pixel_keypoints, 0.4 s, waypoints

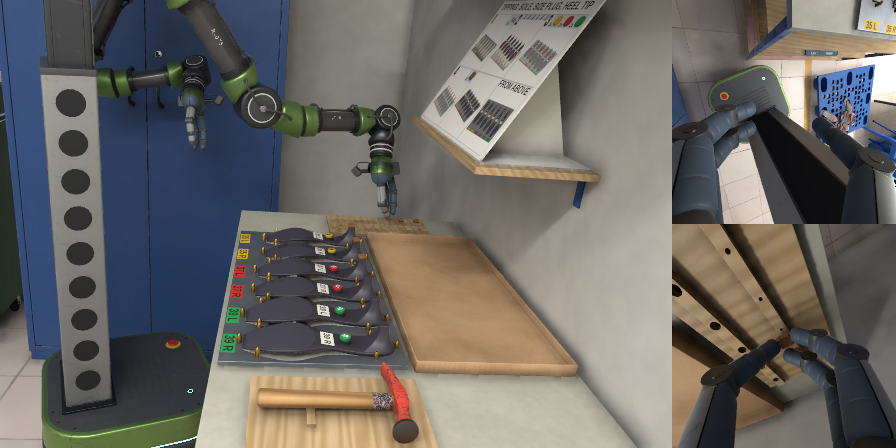R 139 -36 1555, 17 91 37, 31 -41 86, 5, tips 0 -12 145, 12 15 147, -12 6 146. L -391 -229 1618, 7 100 -7, -1 -7 -100, 58, tips 0 39 146, 12 -37 147, -12 -37 147. Base. Camera 1321, 9 -94 -33

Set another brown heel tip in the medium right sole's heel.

R544398449549467453552464449t500503499i500495498m500500500 L357313500356372503363380498t500500500i500499500m500500500 B500500500
